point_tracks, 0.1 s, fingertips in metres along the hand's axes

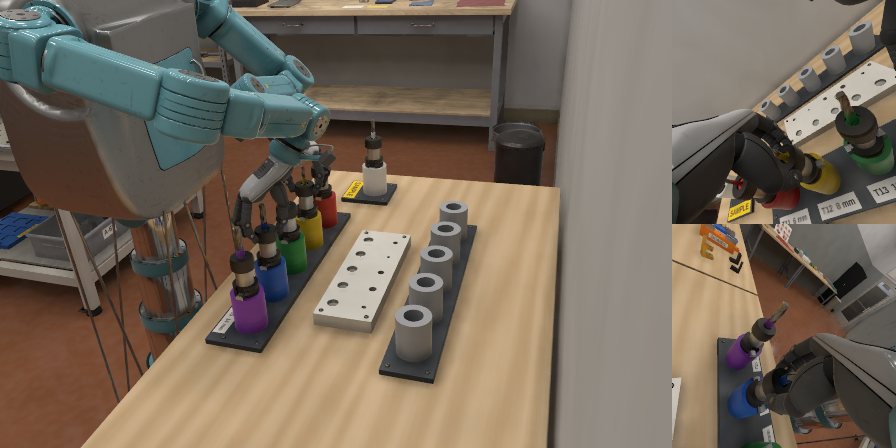R -130 13 1162, 6 88 47, -90 26 -36, 33, tips 16 23 124, 24 72 125, 6 71 125. L -68 -80 1328, 6 88 47, -99 0 13, 34, tips 15 -23 124, 24 -72 125, 6 -72 125. Base. Camera 702, -6 -88 -47
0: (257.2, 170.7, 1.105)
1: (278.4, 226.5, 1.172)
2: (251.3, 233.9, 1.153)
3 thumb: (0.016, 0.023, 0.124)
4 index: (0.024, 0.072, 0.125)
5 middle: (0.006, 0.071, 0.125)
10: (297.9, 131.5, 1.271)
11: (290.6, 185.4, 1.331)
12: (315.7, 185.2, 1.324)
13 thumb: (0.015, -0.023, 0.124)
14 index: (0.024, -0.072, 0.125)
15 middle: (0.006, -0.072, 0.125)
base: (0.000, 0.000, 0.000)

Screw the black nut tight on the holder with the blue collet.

0: (257.1, 170.8, 1.105)
1: (275.1, 228.9, 1.164)
2: (254.6, 231.6, 1.160)
3 thumb: (0.018, 0.051, 0.115)
4 index: (0.022, 0.056, 0.121)
5 middle: (0.006, 0.056, 0.120)
10: (298.3, 131.6, 1.270)
11: (295.3, 184.4, 1.334)
12: (311.8, 186.5, 1.319)
13 thumb: (0.017, -0.042, 0.119)
14 index: (0.022, -0.061, 0.123)
15 middle: (0.006, -0.060, 0.122)
